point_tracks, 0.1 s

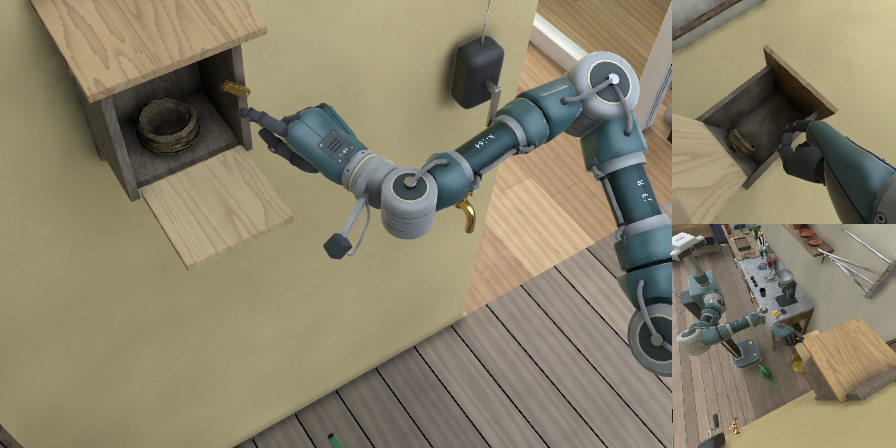R -79 -116 1150, -53 -14 84, -55 -69 -47, 0, tips 33 78 95, 29 110 121, 5 40 64, -10 38 58, -22 37 54. Camera 2320, 0 -60 -80
0: (322.8, 145.3, 1.049)
1: (282.4, 144.9, 1.154)
2: (274.0, 134.3, 1.145)
3: (0.033, 0.078, 0.095)
4: (0.029, 0.110, 0.121)
5: (0.005, 0.040, 0.064)
6: (-0.010, 0.038, 0.058)
7: (-0.022, 0.037, 0.054)

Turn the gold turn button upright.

0: (303.7, 136.8, 1.065)
1: (265.4, 137.1, 1.170)
2: (257.0, 126.5, 1.161)
3: (0.033, 0.078, 0.094)
4: (0.028, 0.110, 0.121)
